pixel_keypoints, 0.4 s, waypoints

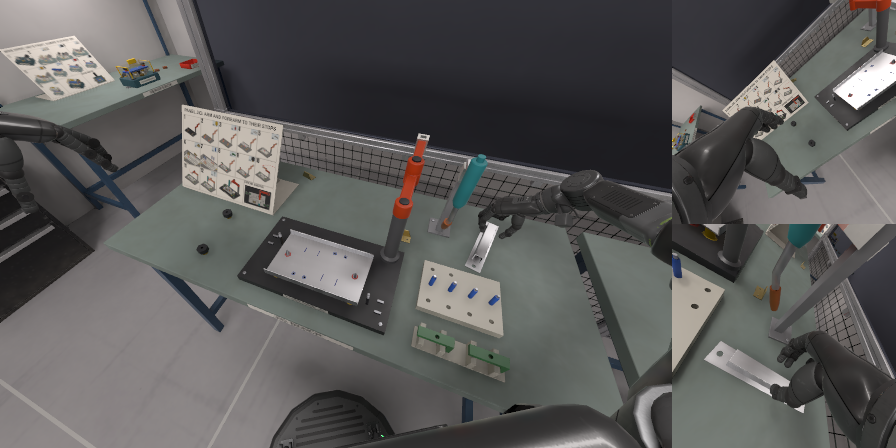R 468 20 726, -1 68 73, -80 -44 40, 35, tips 15 22 125, 24 72 126, 7 71 125, -10 40 66, -21 39 59. L -428 -66 396, 0 68 74, -44 66 -61, 96, tips 15 12 123, 21 -106 124, 4 -106 125, -13 -107 122, -28 -104 102. Base. Head -9 47. Camera 616, 0 -68 -73

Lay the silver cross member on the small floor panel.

R668482550656529547641518541t500500500i500500500m500500500r500500500l500501500 L162325498 B500500500
